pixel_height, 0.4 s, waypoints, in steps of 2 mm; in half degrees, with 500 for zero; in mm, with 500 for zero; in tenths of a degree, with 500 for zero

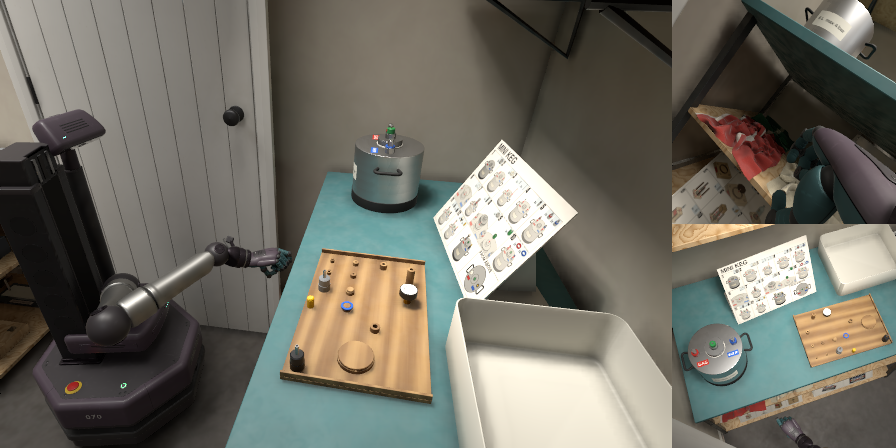R -151 841 1087, 52 84 16, 81 -54 24, 23, tips 17 21 107, 16 73 107, 6 43 74, -10 40 66, -21 39 60. Base. Camera 1394, 2 51 86, 100 -4 0

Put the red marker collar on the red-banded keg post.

R282269276500500500501t500500500i500500500m500500499r500500501l500500500 B531493500
